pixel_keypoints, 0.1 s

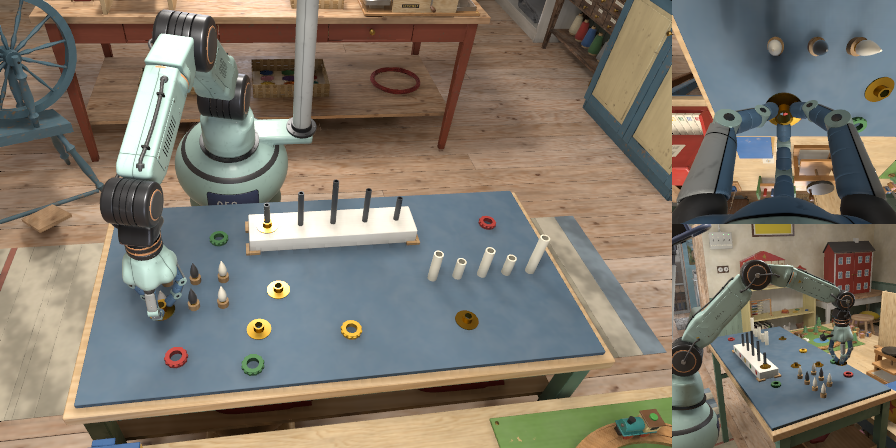R -330 151 977, -6 73 68, 93 29 -23, 16, tips 0 -16 146, 14 8 146, -14 8 146. Base. Camera 913, 6 -72 -69

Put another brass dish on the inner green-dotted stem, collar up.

R339516522343581519353586522t500509496i488492494m512493494 B500500500
